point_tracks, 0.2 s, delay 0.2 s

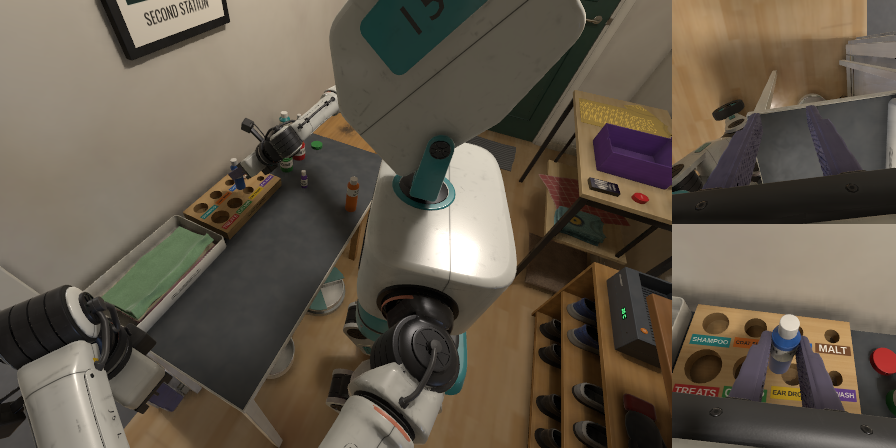R -296 -157 913, -68 15 71, 48 -65 59, 29. L -282 265 480, -5 65 76, -89 -37 26, 52. Base. Camera 728, 5 -66 -75
0: (256.5, 158.7, 0.827)
1: (231.3, 175.3, 0.899)
2: (242.1, 166.5, 0.928)
10: (120.7, 367.9, 0.390)
11: (140.9, 378.5, 0.490)
12: (174.3, 401.9, 0.471)
base: (0.000, 0.000, 0.000)

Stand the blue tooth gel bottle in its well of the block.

0: (246.4, 152.7, 0.868)
1: (222.6, 167.3, 0.939)
2: (230.7, 160.7, 0.962)
10: (120.5, 367.9, 0.389)
11: (140.8, 378.5, 0.490)
12: (174.1, 401.9, 0.471)
